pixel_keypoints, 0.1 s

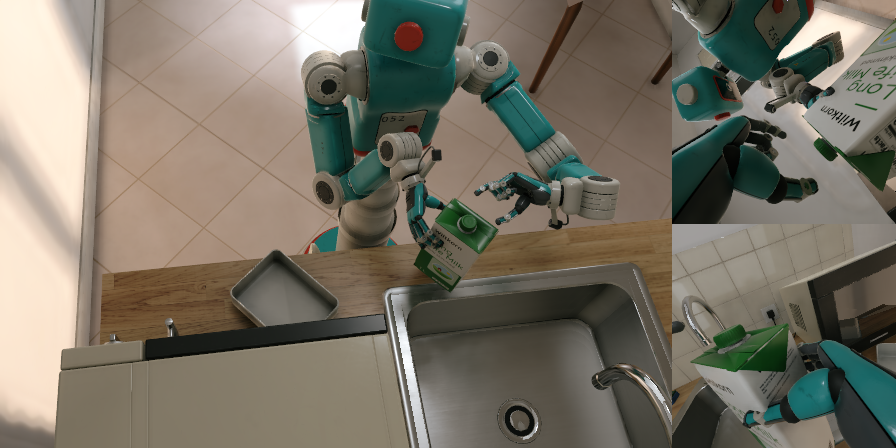R 187 9 1071, 80 60 3, -53 73 -43, 54, tips 11 -5 82, 13 59 83, 2 59 83, -9 59 81, -19 69 67. L 245 -29 1008, -86 50 -8, 49 79 -38, 32, tips 10 -2 82, 10 -60 83, 4 -28 49, -7 -26 44, -14 -25 40. Camera 2053, 6 -47 -88

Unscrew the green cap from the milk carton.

R552443500616488497600525503t502545493i500475496m501486498r501495500l500500500 L703433508649504509632469506t500500501i500500501m500500500r500500500l501500500
